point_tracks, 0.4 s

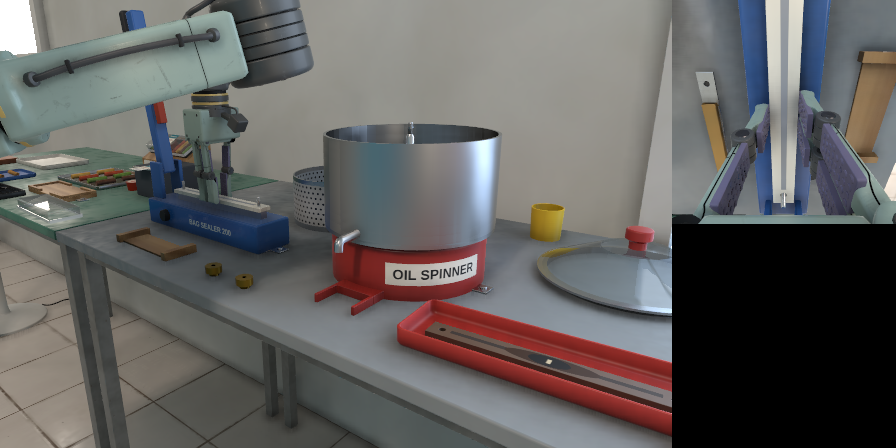R -216 -61 935, 1 96 29, -65 23 -73, 25. Base. Camera 1048, -2 -96 -29
0: (211.1, 122.9, 0.901)
1: (226.5, 187.2, 0.952)
2: (206.3, 191.7, 0.919)
base: (0.000, 0.000, 0.000)

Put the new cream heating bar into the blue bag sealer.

0: (211.1, 123.4, 0.901)
1: (229.7, 187.0, 0.958)
2: (202.8, 193.1, 0.914)
